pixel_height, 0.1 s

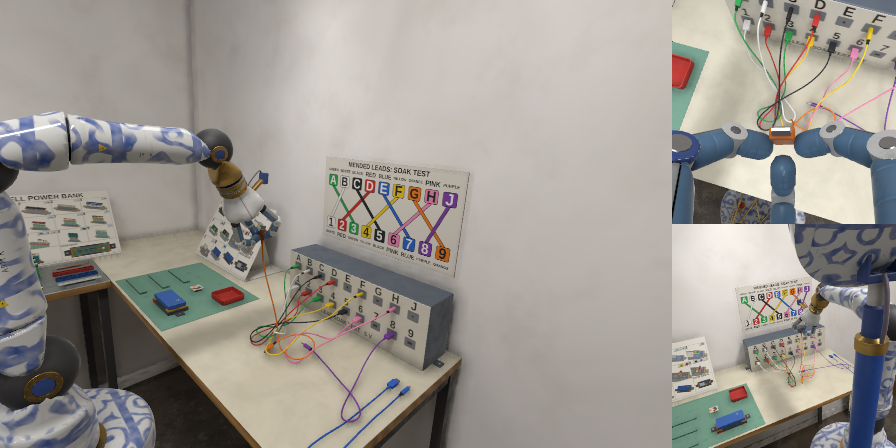R -167 245 798, 26 84 48, 56 27 -78, 12, tips 0 -18 133, 16 8 134, -6 3 129. Base. Camera 561, 1 24 97, 100 -6 0

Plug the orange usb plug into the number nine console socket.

R259234326501502500488t500503498i496496498m500500500 B500500500
